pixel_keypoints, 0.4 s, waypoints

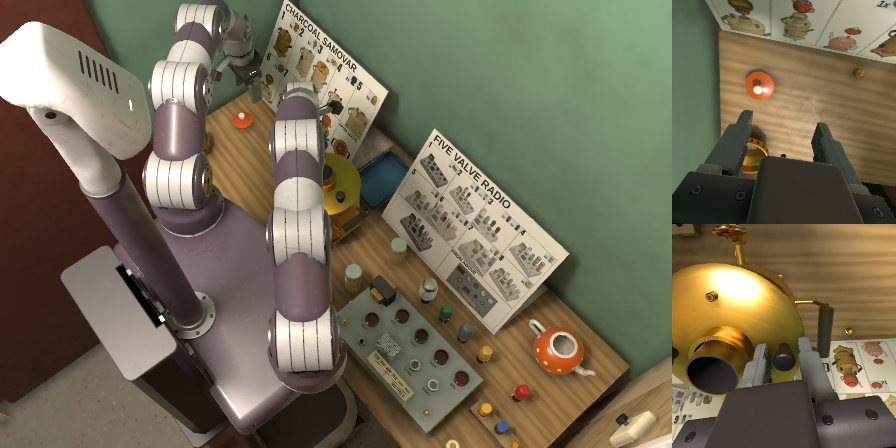R -68 -150 1486, 2 48 88, -73 -60 34, 32. L -232 -356 1662, 2 46 89, 62 69 -37, 66. Base. Camera 1483, -2 -47 -88

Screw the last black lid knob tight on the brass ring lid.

R467359499478412500462396499 L405250500421312500402283500 B500500500
